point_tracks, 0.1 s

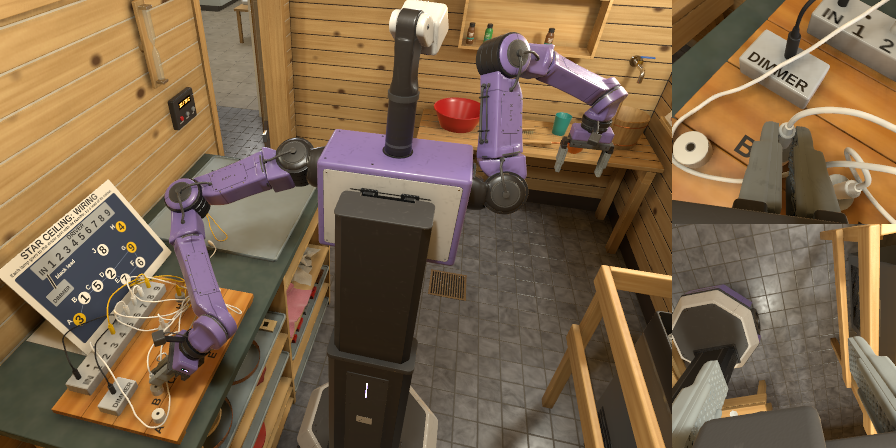R 670 -153 1272, -1 79 62, 97 15 -19, 94. L -414 354 1067, -72 62 31, -19 -60 78, 11. Base. Camera 1023, 1 -79 -62
0: (592.3, 127.9, 1.198)
1: (555.2, 164.9, 1.283)
2: (599.3, 170.3, 1.262)
10: (189.0, 348.0, 1.030)
11: (157.4, 370.1, 1.079)
12: (155.9, 381.4, 1.055)
base: (0.000, 0.000, 0.000)

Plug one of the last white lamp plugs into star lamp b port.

0: (592.4, 128.0, 1.198)
1: (555.3, 164.9, 1.283)
2: (599.4, 170.3, 1.262)
10: (189.5, 349.9, 1.035)
11: (157.8, 373.7, 1.080)
12: (156.9, 381.3, 1.064)
